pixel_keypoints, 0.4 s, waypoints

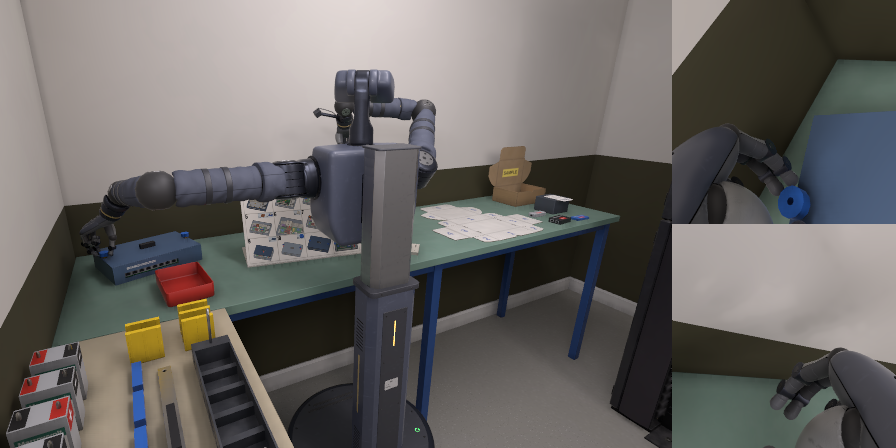R 21 -277 1570, -1 95 31, 8 -31 95, 30, tips 15 24 124, 24 69 125, 6 69 125, -10 40 66, -21 39 60. L -733 87 1218, 0 95 31, 100 2 -6, 29, tips 15 -25 124, 24 -69 126, 6 -69 125, -10 -40 63, -22 -40 58. Base. Camera 547, 1 -95 -31

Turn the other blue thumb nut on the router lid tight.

R505352501504398504505396497t499500500m500499500r500500499l500500500 L261485500275537513261542488t500500500i501500500m500501500r500500502l501500499 B500500500
